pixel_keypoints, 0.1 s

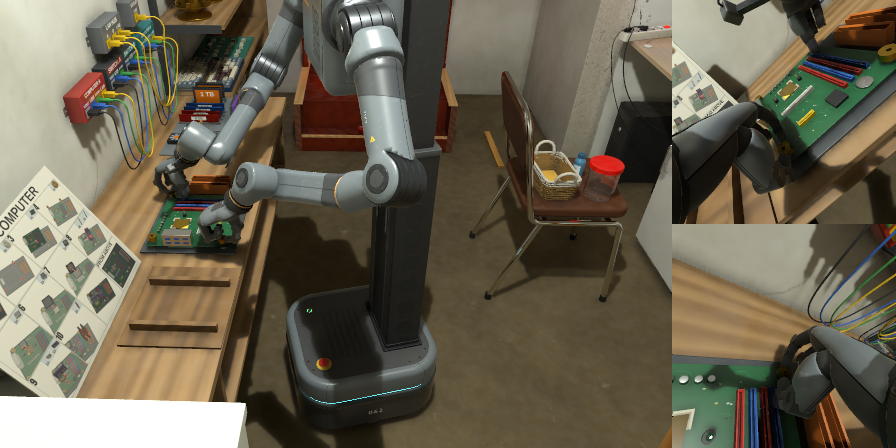R -434 -78 1517, 0 80 60, -82 -34 46, 7, tips 17 29 107, 25 61 109, 6 44 66, -13 41 58. L -274 43 1353, 0 81 58, 99 10 -14, 7, tips 17 -30 107, 25 -62 108, 6 -44 64, -13 -41 57. Base. Camera 872, 0 -80 -60

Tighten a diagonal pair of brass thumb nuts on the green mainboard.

R331397499341458500337453499t500501499i500500500m500500502r500500501 L380463500390527499381522503t500501500i500500500m500500502r500501500 B500500500
